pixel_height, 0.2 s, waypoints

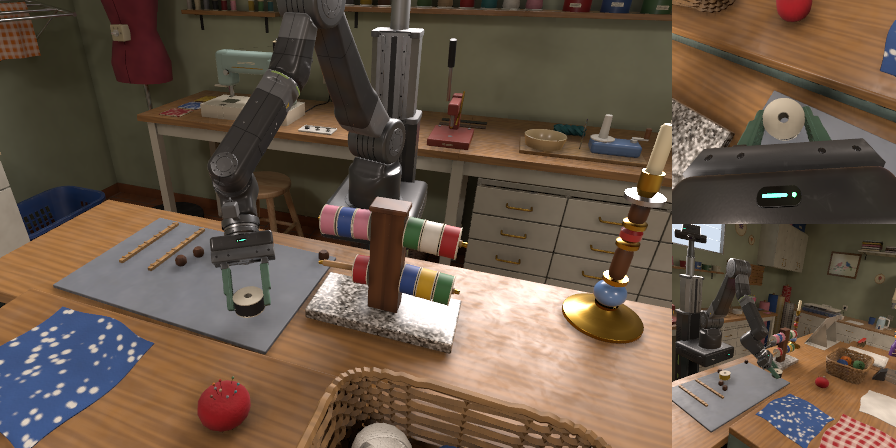R -153 511 646, 16 70 -70, -98 5 -17, 52. Base. Camera 570, 0 48 88, 100 0 0

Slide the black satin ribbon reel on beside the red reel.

R259279085497511455490 B500500500
